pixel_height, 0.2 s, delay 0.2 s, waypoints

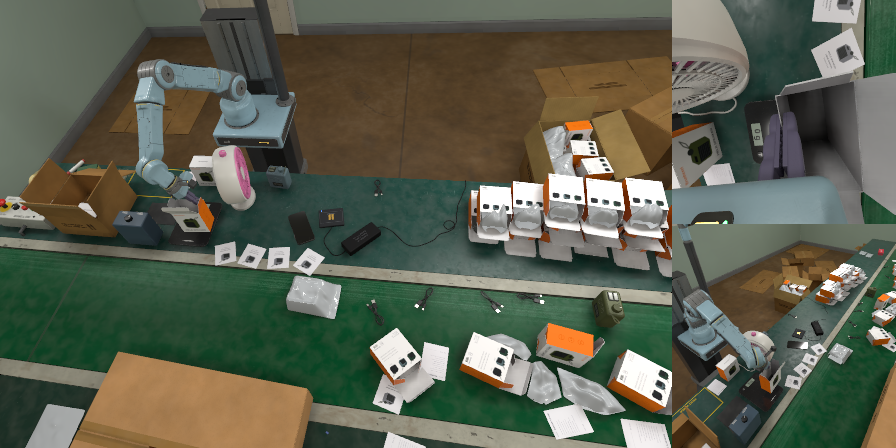R -645 1135 957, 46 89 -4, -7 0 -100, 1. Base. Camera 1312, -8 81 58, 99 10 0

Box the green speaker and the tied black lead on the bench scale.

R186197160500509500499
